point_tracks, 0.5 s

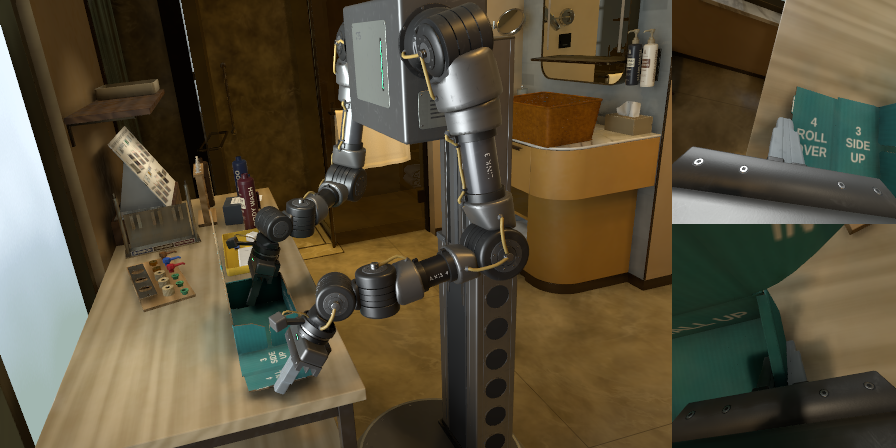R -217 192 1322, -31 92 23, -27 -32 91, 9. L -103 307 984, -49 85 21, -25 -37 89, 0. Base. Camera 641, -9 -93 -35
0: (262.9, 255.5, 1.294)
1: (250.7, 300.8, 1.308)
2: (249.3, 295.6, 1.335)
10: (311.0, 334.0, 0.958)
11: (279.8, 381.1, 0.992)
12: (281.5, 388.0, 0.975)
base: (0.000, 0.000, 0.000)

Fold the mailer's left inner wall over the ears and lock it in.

0: (263.0, 256.9, 1.294)
1: (250.4, 302.0, 1.309)
2: (249.1, 297.1, 1.334)
10: (303.0, 313.5, 0.962)
11: (272.0, 348.7, 1.024)
12: (272.1, 356.8, 1.007)
base: (0.000, 0.000, -0.001)
